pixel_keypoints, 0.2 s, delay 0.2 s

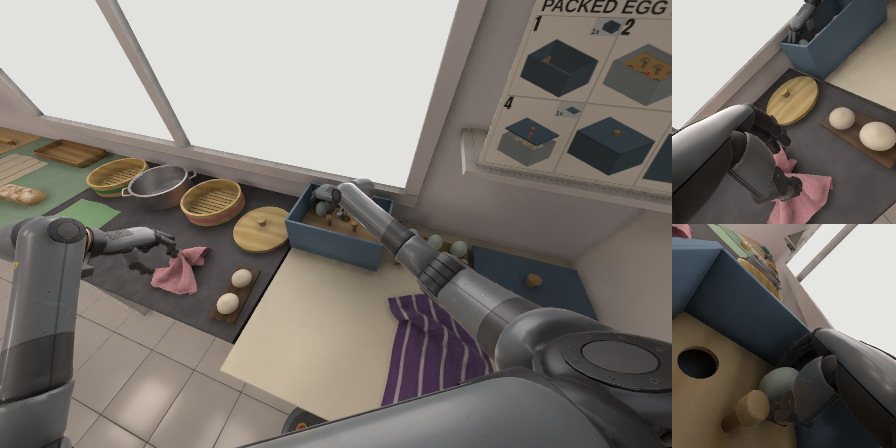R -53 -62 857, -17 45 88, -81 -57 13, 44, tips 17 14 124, 26 74 125, 6 74 124, -14 42 56. L -460 97 587, 1 68 74, -47 65 -59, 44, tips 16 -16 124, 26 -77 125, 6 -77 124, -13 -40 67. Base. Camera 1456, 0 -67 -74

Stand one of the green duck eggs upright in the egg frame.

R489442486493478486477462489t500495500i501506500m500506500r500500501 L294509501315566505335541497t500500500i500500500m500500501r500500500 B500500500
